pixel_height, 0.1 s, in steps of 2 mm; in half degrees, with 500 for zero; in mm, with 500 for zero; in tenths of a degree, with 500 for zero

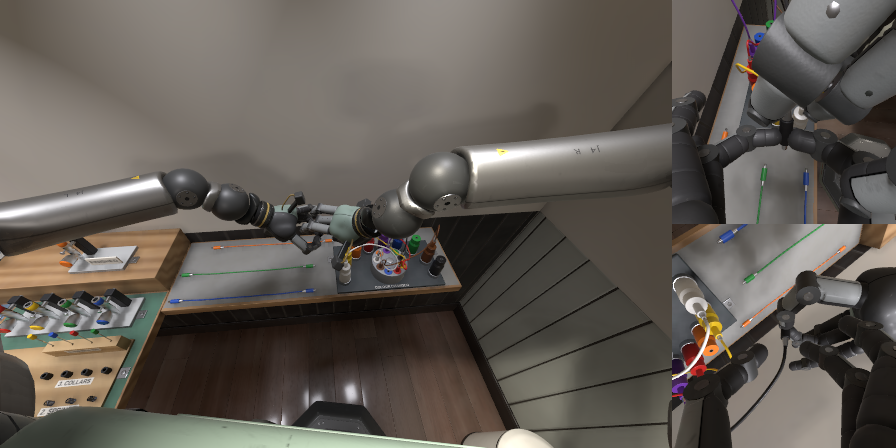R -16 415 366, -47 74 48, -80 -59 11, 30, tips 0 -25 145, 23 58 147, 0 23 147, -23 50 147. L -43 459 393, 76 64 14, 13 7 -99, 4, tips 0 12 129, 23 -78 145, 0 -9 130, -23 -87 142. Base. Camera 1513, 0 72 69, 100 0 0

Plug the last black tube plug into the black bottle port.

R327232547500500500501t500500500i500500500m500500499r500501500 L319236527500500500496t500485492i500500500m500527475r500498498 B500500500
